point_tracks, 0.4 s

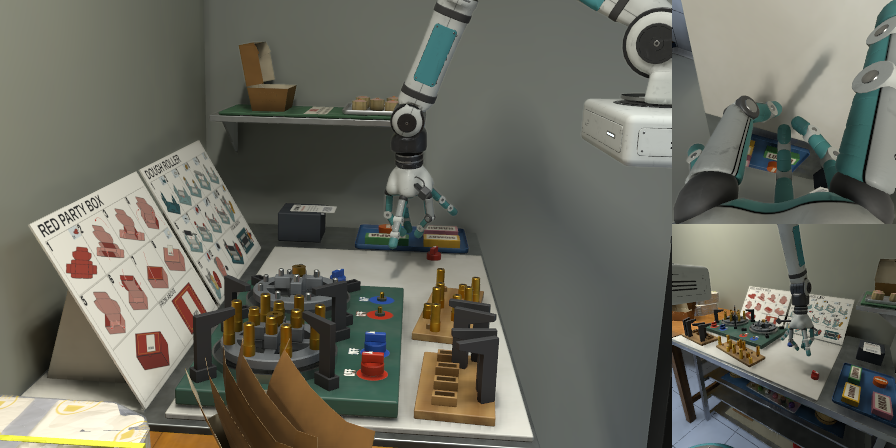R 165 13 1758, 6 93 37, -75 -20 63, 19, tips 0 -18 147, 113 -37 129, 10 14 146, -10 14 147, -113 -36 129. Base. Camera 525, 2 -97 -24
0: (408.8, 177.1, 1.714)
1: (417.3, 230.6, 1.746)
2: (402.8, 226.9, 1.771)
3: (0.000, -0.018, 0.147)
4: (0.113, -0.037, 0.129)
5: (0.010, 0.014, 0.146)
6: (-0.010, 0.014, 0.147)
7: (-0.113, -0.036, 0.129)
base: (0.000, 0.000, 0.000)

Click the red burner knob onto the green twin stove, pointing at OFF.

0: (428.8, 180.0, 1.791)
1: (438.2, 229.7, 1.830)
2: (422.2, 227.4, 1.848)
4: (0.114, -0.037, 0.128)
5: (0.011, 0.014, 0.147)
6: (-0.010, 0.015, 0.147)
7: (-0.113, -0.036, 0.130)
